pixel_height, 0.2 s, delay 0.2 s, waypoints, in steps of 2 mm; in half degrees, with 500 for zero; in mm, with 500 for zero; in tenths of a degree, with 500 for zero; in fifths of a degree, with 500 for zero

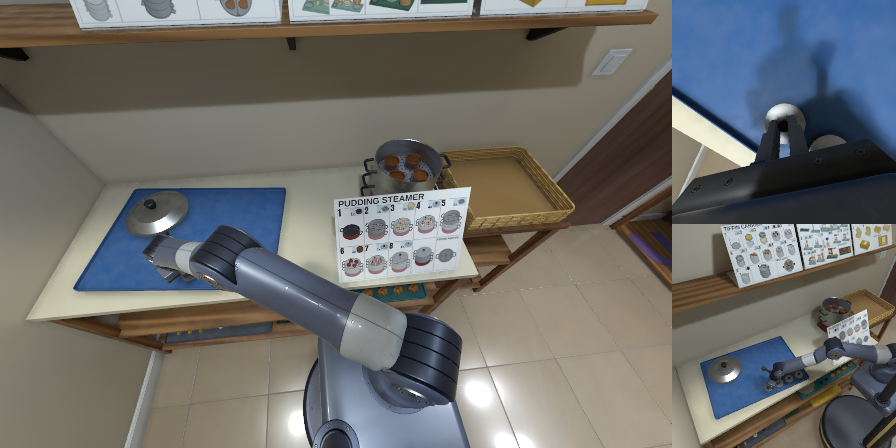R -502 783 362, -23 96 18, 63 0 78, 14. Base. Head -6 54. Camera 1592, 0 81 58, 100 0 0

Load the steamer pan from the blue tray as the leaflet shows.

R184268414500502500486 B500500500 E500500
